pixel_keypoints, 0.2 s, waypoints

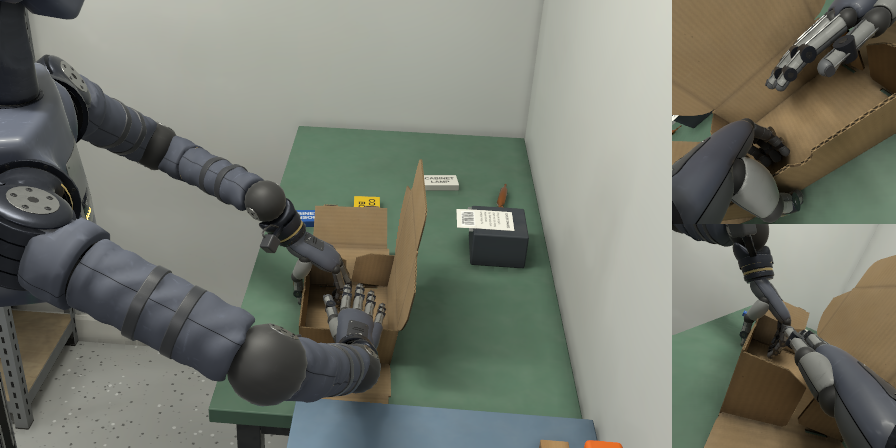R 4 208 1552, -18 44 88, 23 -85 48, 29, tips 56 104 74, 27 143 96, 4 153 102, -18 145 97, -40 123 85. L -33 141 1670, -6 86 51, -100 -7 1, 45, tips 15 -17 124, 21 -77 125, 4 -77 125, -12 -78 122, -28 -79 110. Base. Camera 1785, 2 -86 -50

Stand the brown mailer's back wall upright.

R506654507492709506498671506t500500500i500501500m500500500r500500500 L487538504466616504497620504t501496500i502493501m500500500r500500500l500500500 B500500500
